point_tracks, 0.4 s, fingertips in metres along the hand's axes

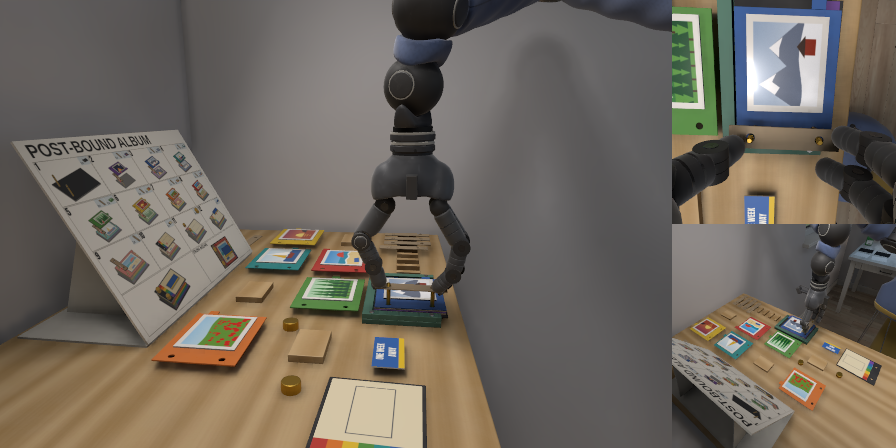R 107 76 661, 2 97 24, 99 2 -17, 69, tips 0 -46 176, 15 51 178, -15 40 176. Base. Camera 295, -1 -97 -23
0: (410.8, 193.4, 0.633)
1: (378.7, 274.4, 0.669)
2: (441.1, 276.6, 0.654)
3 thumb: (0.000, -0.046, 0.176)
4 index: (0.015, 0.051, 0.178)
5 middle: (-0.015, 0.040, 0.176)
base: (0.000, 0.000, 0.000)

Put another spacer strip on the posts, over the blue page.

0: (410.2, 210.7, 0.638)
1: (383.8, 290.6, 0.673)
2: (435.5, 292.4, 0.661)
3 thumb: (0.000, -0.038, 0.175)
4 index: (0.015, 0.040, 0.177)
5 middle: (-0.015, 0.039, 0.176)
